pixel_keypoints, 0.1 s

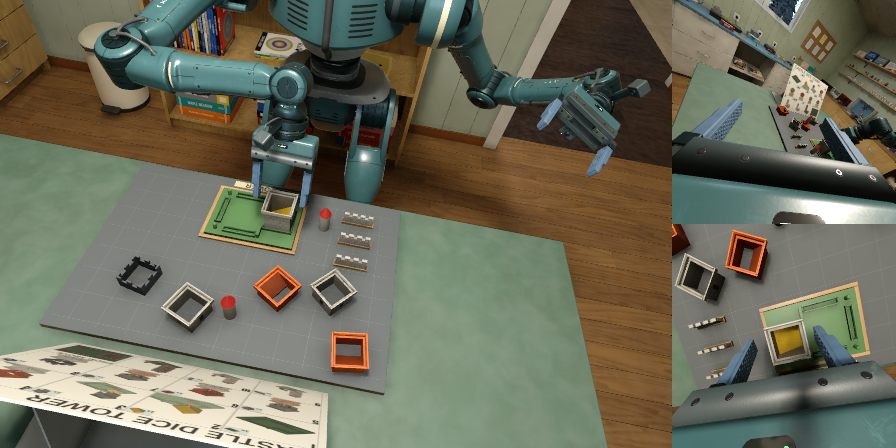R -105 -55 825, -16 85 50, -98 -21 5, 80. L 411 -138 767, -59 63 -50, -73 -69 0, 110. Base. Camera 1520, 10 -63 -77

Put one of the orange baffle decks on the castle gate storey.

R454372443472479441417452453 L751331500 B500500500
